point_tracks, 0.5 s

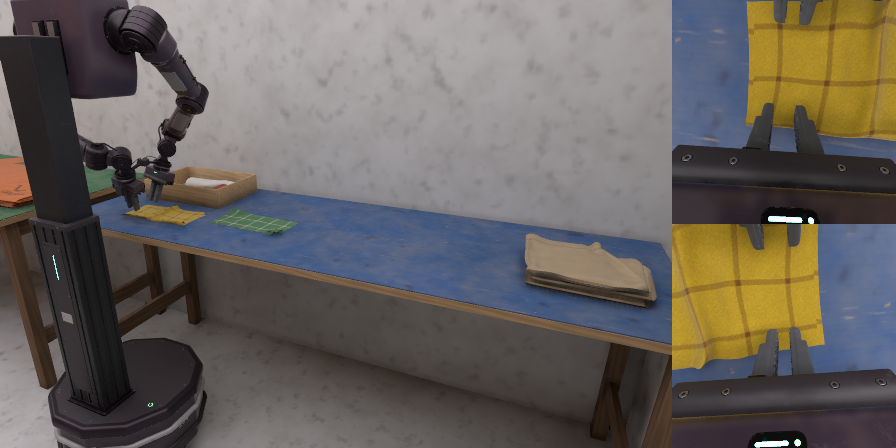R -723 -101 1810, -30 94 17, -89 -34 29, 12. L -764 -69 1722, -8 76 64, 89 34 -29, 22. Base. Camera 576, 0 -94 -35
0: (160.1, 168.5, 1.790)
1: (155.9, 198.8, 1.805)
2: (149.7, 196.2, 1.815)
10: (125.7, 178.6, 1.645)
11: (136.7, 206.7, 1.716)
12: (128.2, 203.0, 1.728)
base: (0.000, 0.000, 0.000)

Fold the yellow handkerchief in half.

0: (171.7, 166.8, 1.762)
1: (174.3, 198.6, 1.764)
2: (163.0, 196.5, 1.785)
10: (137.8, 176.9, 1.617)
11: (154.5, 206.2, 1.677)
12: (142.9, 203.9, 1.697)
